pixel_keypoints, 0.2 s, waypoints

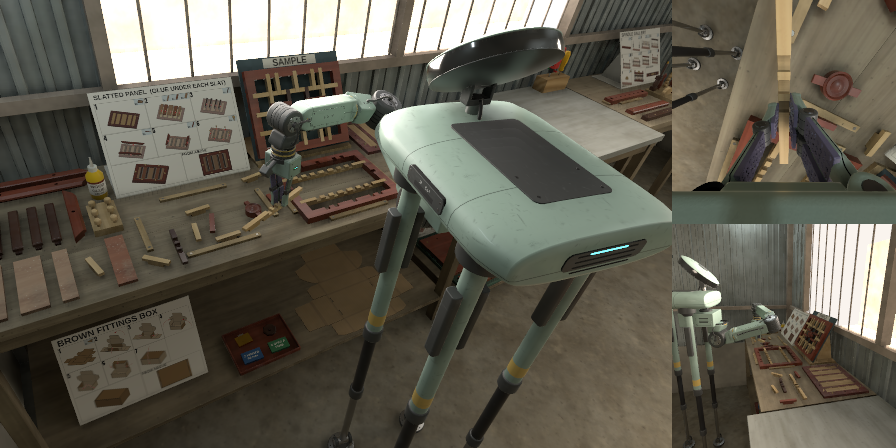R -155 -71 1287, -11 77 62, -84 -41 36, 13. Base. Camera 861, 11 -77 -63

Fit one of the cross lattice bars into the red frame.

R450399517451453520445451514 B500500500
